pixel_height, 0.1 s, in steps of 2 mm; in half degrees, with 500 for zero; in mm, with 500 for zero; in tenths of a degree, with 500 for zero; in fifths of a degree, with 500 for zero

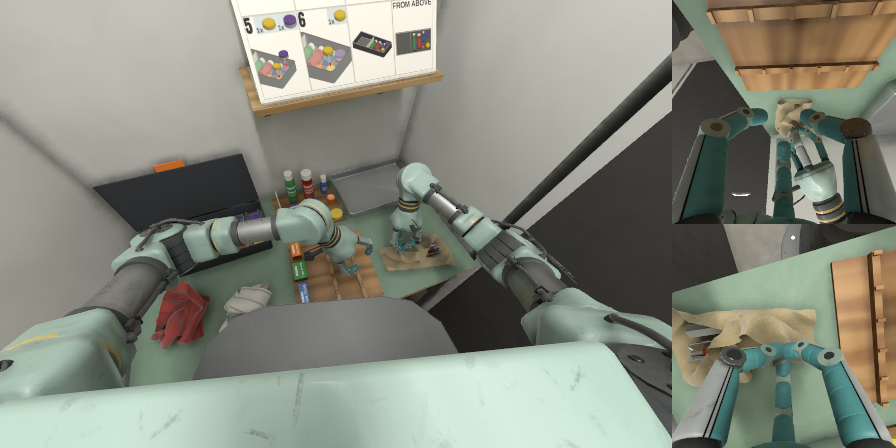R 212 664 372, 3 94 -34, -91 17 39, 0, tips 0 -8 144, 6 2 142, -8 3 143. L 60 597 304, 49 87 11, -61 25 75, 43, tips 0 30 147, 26 -15 147, -26 -15 147. Base. Head -5 55. Camera 1532, 0 82 57, 100 0 0

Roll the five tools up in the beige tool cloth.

R401246434500500500508t500515491i481491487m520490487 L356255468500500500499t500500500i500500500m500500500 B500500500
